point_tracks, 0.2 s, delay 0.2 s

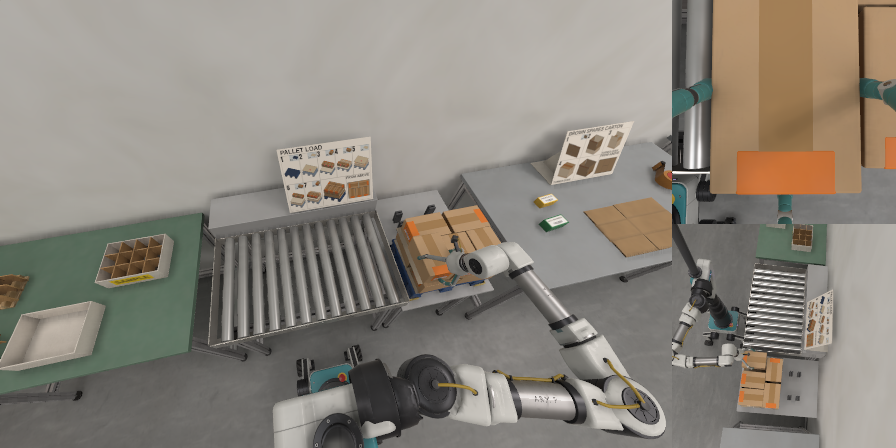R 399 159 974, -8 18 98, 94 33 2, 123, tips 0 -70 199, 62 37 200, -52 32 200. Base. Head -12 57. Camera 1067, -1 -54 -84
0: (451.8, 262.4, 0.857)
1: (418.4, 257.1, 0.973)
2: (452.0, 268.9, 0.976)
3: (0.000, -0.070, 0.199)
4: (0.062, 0.037, 0.200)
5: (-0.052, 0.032, 0.200)
base: (0.000, 0.000, 0.000)
head: (-0.209, 0.993)

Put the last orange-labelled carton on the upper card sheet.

0: (446.4, 266.4, 0.905)
1: (417.1, 261.3, 1.022)
2: (445.8, 271.3, 1.024)
3: (0.000, -0.042, 0.199)
4: (0.028, 0.012, 0.198)
5: (-0.019, 0.013, 0.196)
